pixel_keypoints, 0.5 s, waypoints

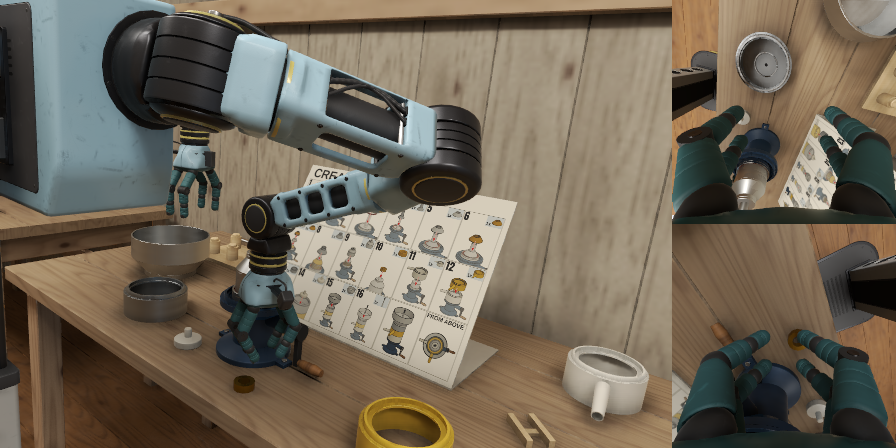R -119 202 834, -8 97 22, -88 3 -47, 27, tips 19 -22 131, 19 22 131, -19 22 131, -19 -22 131. L -307 -38 1095, -8 97 22, 40 -17 90, 84, tips 19 50 131, 19 -50 132, -19 -50 132, -19 51 132. Base. Camera 473, 9 -97 -22

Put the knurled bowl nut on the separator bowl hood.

R413601514424697519394708510t500500500i500500500m500500500r500500500 L352389519366466521333477518t500500500i500499500m500500500r500500500 B500500500
